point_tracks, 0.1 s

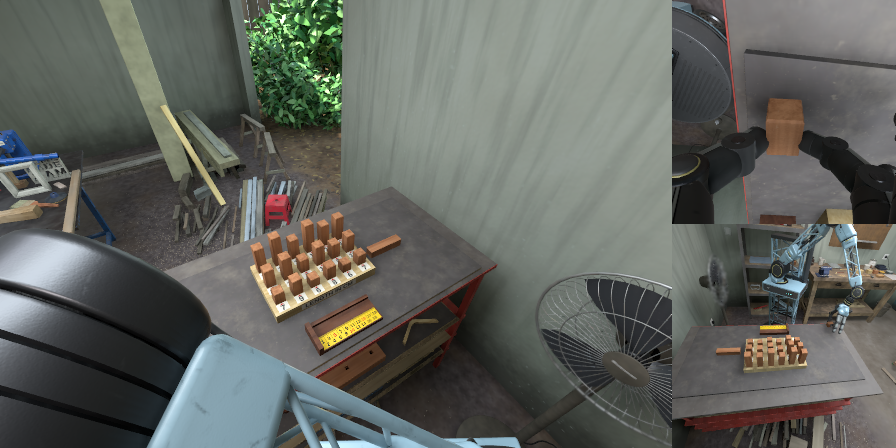R -352 430 663, 27 58 77, -57 -54 61, 25, tips 0 -26 175, 30 106 171, 0 23 177, -30 104 172. Base. Camera 823, 0 -76 -65
0: (133.7, 411.2, 0.571)
1: (178.7, 426.5, 0.649)
2: (173.7, 407.4, 0.677)
3: (0.000, -0.026, 0.175)
4: (0.030, 0.106, 0.171)
5: (0.000, 0.023, 0.177)
6: (-0.030, 0.104, 0.172)
base: (0.000, 0.000, 0.000)

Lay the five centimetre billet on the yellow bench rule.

0: (147.0, 390.3, 0.562)
1: (185.7, 408.3, 0.642)
2: (185.3, 393.7, 0.662)
3: (0.000, 0.003, 0.162)
4: (0.030, 0.102, 0.173)
5: (0.000, -0.021, 0.154)
6: (-0.030, 0.096, 0.176)
